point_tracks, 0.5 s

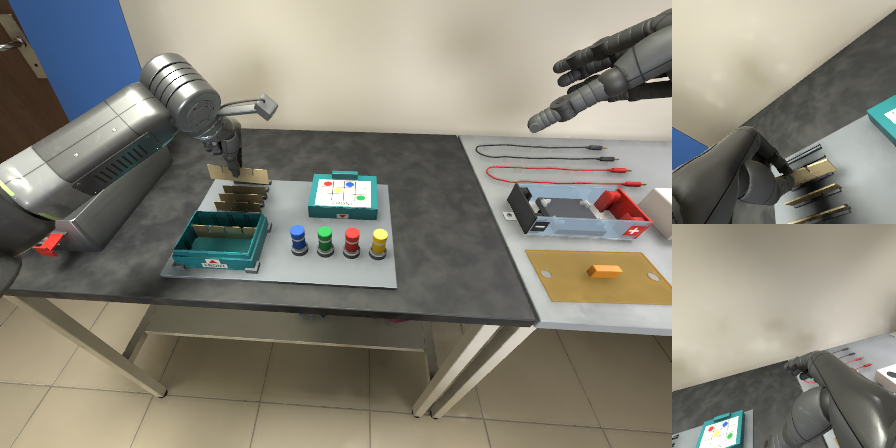R 228 -136 306, -55 12 83, 58 -66 47, 96, tips 15 -12 123, 21 106 124, 4 106 125, -13 107 122, -28 104 102. L -199 -110 591, -5 68 73, 9 73 -67, 0, tips 14 -41 124, 17 -52 126, 7 -44 63, -10 -42 56, -22 -41 51. Camera 435, 0 -70 -71
0: (755.5, 8.5, 0.207)
1: (541.6, 119.5, 0.279)
2: (567.1, 68.2, 0.334)
3: (0.015, -0.012, 0.123)
4: (0.021, 0.106, 0.124)
5: (0.004, 0.106, 0.125)
6: (-0.013, 0.107, 0.122)
7: (-0.028, 0.104, 0.102)
10: (221.3, 110.1, 0.503)
11: (234.7, 170.8, 0.584)
12: (236.1, 164.7, 0.598)
13: (0.014, -0.041, 0.124)
14: (0.017, -0.052, 0.126)
15: (0.007, -0.044, 0.063)
16: (-0.010, -0.042, 0.056)
17: (-0.022, -0.041, 0.051)

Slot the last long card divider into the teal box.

0: (756.1, 8.1, 0.206)
1: (541.6, 119.4, 0.278)
2: (567.2, 68.0, 0.333)
10: (193.2, 151.5, 0.415)
11: (213.9, 212.2, 0.503)
12: (215.0, 203.4, 0.515)
13: (0.016, -0.051, 0.121)
14: (0.019, -0.042, 0.122)
15: (0.007, -0.045, 0.063)
16: (-0.011, -0.042, 0.056)
17: (-0.021, -0.041, 0.051)
